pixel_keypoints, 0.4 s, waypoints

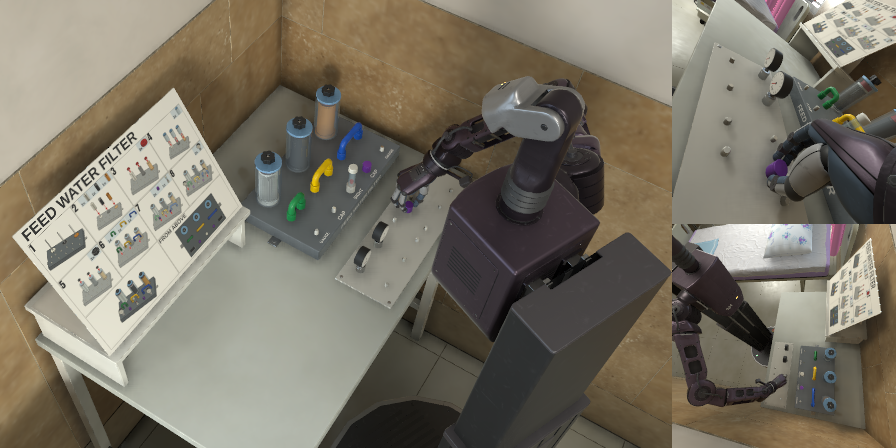R 169 -44 1864, -7 59 80, -94 22 -25, 17, tips 13 23 104, 20 51 106, 5 54 105, -8 34 55, -18 33 50. Base. Camera 1475, 7 -60 -80

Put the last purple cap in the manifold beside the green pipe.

R580414493577462492568465494t501507499i499499499m500496499r500500497l500500498 B500500500
